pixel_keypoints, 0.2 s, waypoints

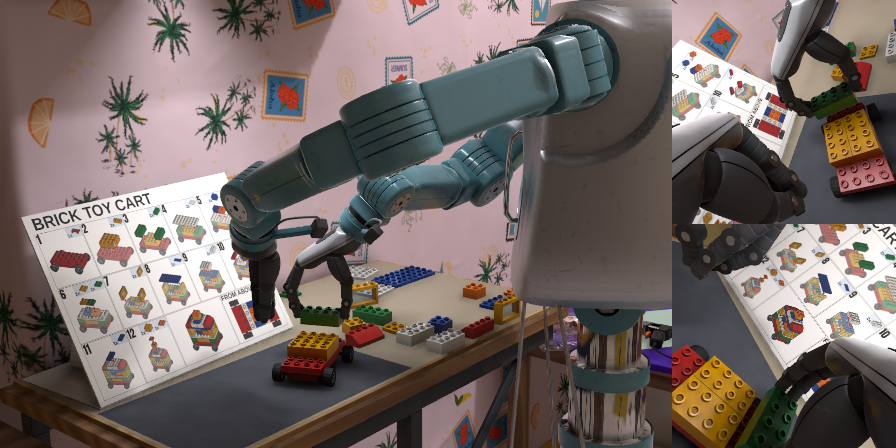R -23 135 1553, 3 97 23, -96 -4 28, 59, tips 16 9 125, 24 83 125, 6 83 126. L -104 126 1423, 2 97 23, 16 22 -96, 0, tips 14 -40 125, 23 -47 125, 6 -49 125. Base. Camera 585, -2 -97 -23

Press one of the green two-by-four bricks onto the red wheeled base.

R482516500509628500460623501t500498500i500502500m500502500 L425508499429631500428625500t500496499i500498500m501500500 B500500500
